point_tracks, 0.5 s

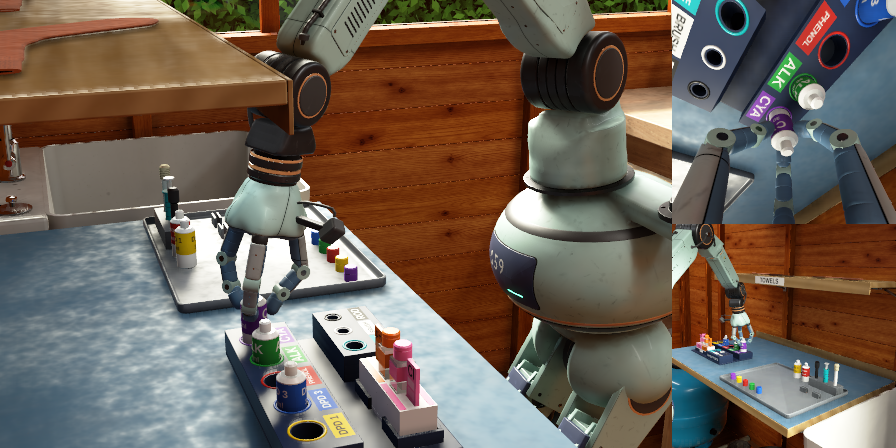R -95 92 1084, -16 95 26, -89 -3 -45, 25, tips 0 -20 146, 18 10 146, -18 10 146. Base. Camera 512, -1 -95 -32
0: (268.2, 203.1, 1.053)
1: (271.3, 302.1, 1.094)
2: (235.1, 302.5, 1.074)
3: (0.000, -0.020, 0.146)
4: (0.018, 0.010, 0.146)
5: (-0.018, 0.010, 0.146)
base: (0.000, 0.000, 0.000)

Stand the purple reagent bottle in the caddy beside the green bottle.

0: (268.9, 217.4, 1.059)
1: (266.1, 315.5, 1.097)
2: (242.0, 315.9, 1.083)
3: (0.000, -0.011, 0.142)
4: (0.005, 0.003, 0.140)
5: (-0.005, 0.005, 0.140)
